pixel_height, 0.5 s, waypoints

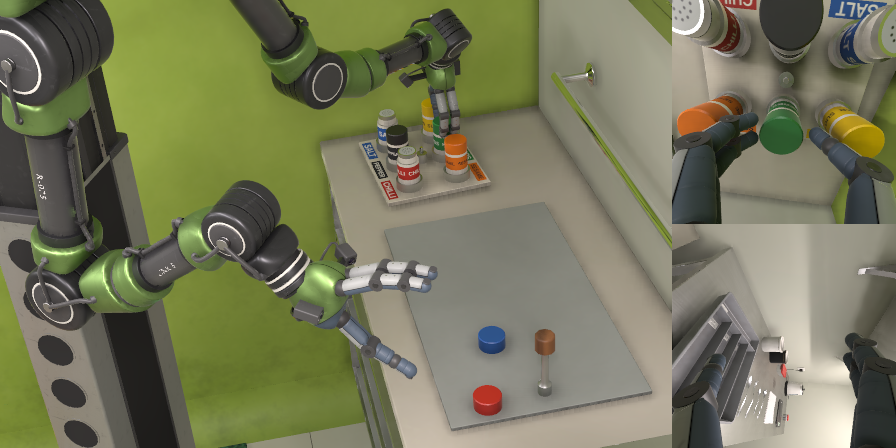R 4 841 999, 91 20 -36, 19 -98 -8, 126, tips 0 -75 146, 12 74 147, -12 74 147. L 103 1151 2006, 1 100 -3, -21 3 98, 55, tips 0 36 145, 12 -36 146, -12 -36 146. Base. Camera 1246, -6 57 82, 99 10 0

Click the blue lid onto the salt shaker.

R412323405500500500500i500500500m500500500 L444111144503508501501t500501500i500500500m500499500 B500500500
